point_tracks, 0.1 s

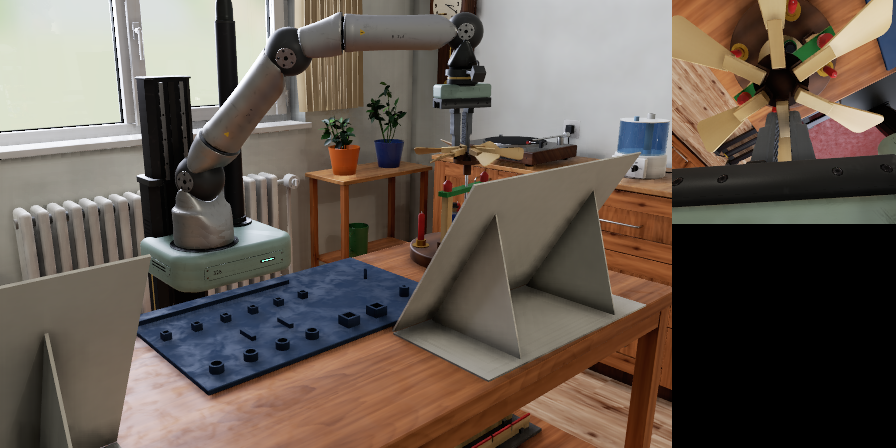R 263 -172 1327, 2 97 26, -97 8 -23, 11. Base. Camera 431, -1 -96 -26
0: (461.4, 83.4, 1.296)
1: (466.4, 141.1, 1.330)
2: (452.8, 141.9, 1.323)
base: (0.000, 0.000, 0.000)

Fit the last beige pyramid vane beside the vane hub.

0: (461.5, 83.3, 1.296)
1: (464.0, 141.2, 1.329)
2: (455.3, 141.6, 1.324)
